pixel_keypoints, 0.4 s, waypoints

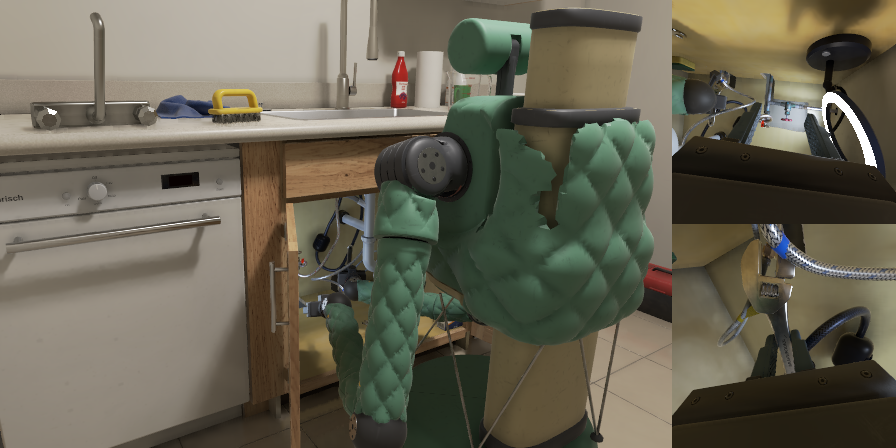R 55 186 2077, -8 -30 95, -100 -2 -10, 21. L -69 291 1664, -35 20 92, -94 -1 -35, 60. Base. Camera 906, 1 -96 -28

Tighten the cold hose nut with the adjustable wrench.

R515582500514564499509564500 L490624500468627500490625500
